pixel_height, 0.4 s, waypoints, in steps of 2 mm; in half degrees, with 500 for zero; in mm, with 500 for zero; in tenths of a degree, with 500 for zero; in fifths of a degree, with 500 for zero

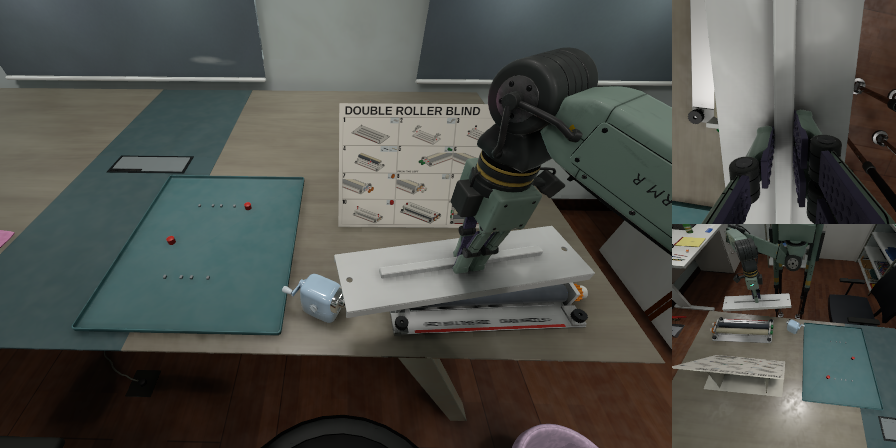R 196 372 309, 0 100 0, 17 0 -99, 14. Base. Head 2 45. Camera 1346, 0 70 71, 100 0 0

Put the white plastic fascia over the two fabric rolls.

R473297443500514500487 B500500500 E501500
